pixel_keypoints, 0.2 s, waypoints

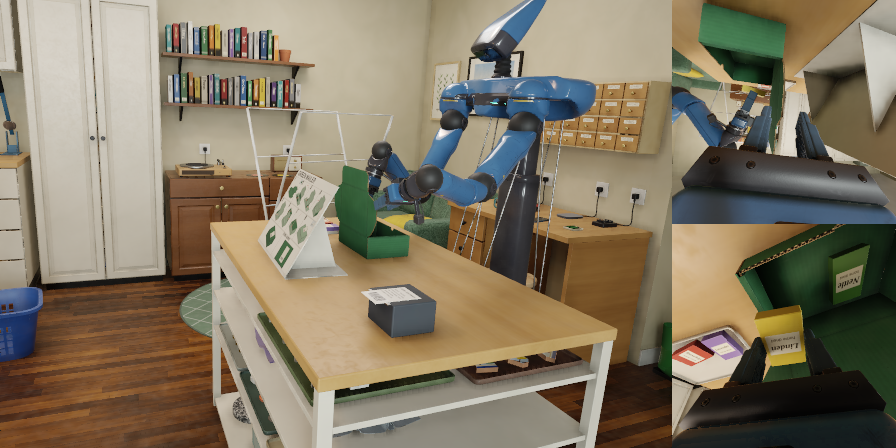R 92 -58 1867, -34 94 7, 23 16 -96, 53. L 146 -58 1547, -47 28 84, -87 0 -49, 36. Base. Camera 1309, 5 -97 -22

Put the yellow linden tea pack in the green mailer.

R541432469527477467533481473 L569450500 B500500500
